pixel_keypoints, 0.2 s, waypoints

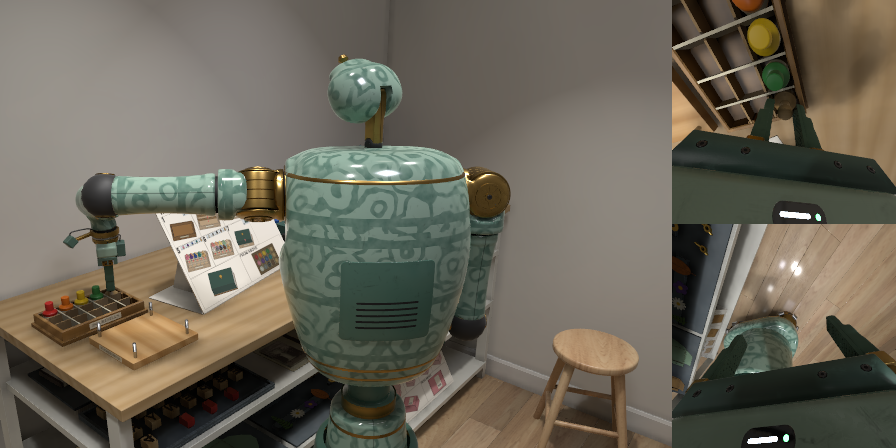R 251 335 1764, -2 95 32, 99 -2 11, 110. L -590 155 1589, -2 95 32, -36 -31 88, 27. Base. Camera 1573, 2 -95 -32

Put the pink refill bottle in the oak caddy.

R587614500 L270517498274576498275586498 B500500500
